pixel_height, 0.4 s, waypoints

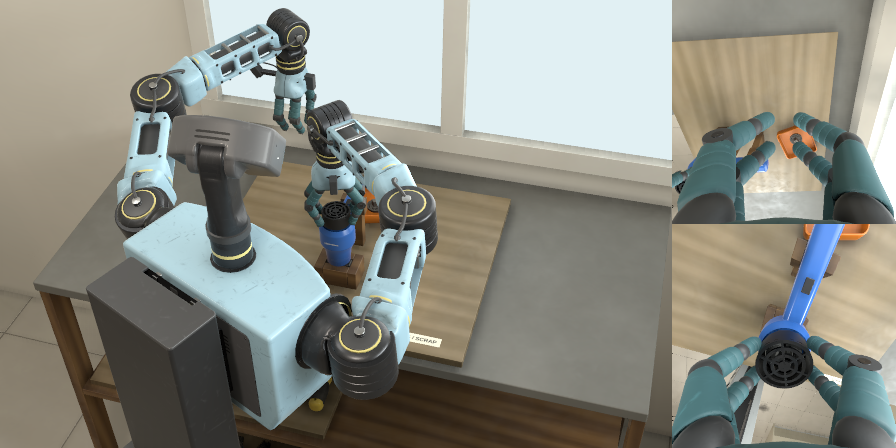R -62 1254 1465, 0 100 0, 100 0 2, 46, tips 18 -31 131, 19 32 131, -19 31 131, -19 -32 131. L -143 1194 1699, 0 100 0, 37 0 93, 19, tips 19 17 131, 19 -18 131, -19 -17 131, -19 18 131. Base. Camera 1444, -3 66 75, 100 5 0

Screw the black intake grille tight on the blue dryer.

R335213190499529500474t500515496i500477494m500476493r500523494 L295121250500500500499i500500500m500500500r500500500 B500500500
